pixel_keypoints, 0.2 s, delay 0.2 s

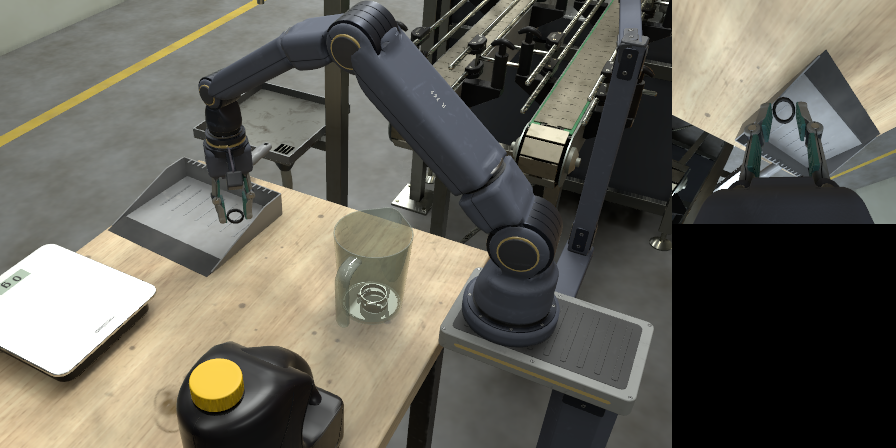R -174 -23 1187, 1 80 60, -96 17 -22, 31. Camera 782, 0 -80 -60

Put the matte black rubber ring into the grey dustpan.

R372384560392466556367472557
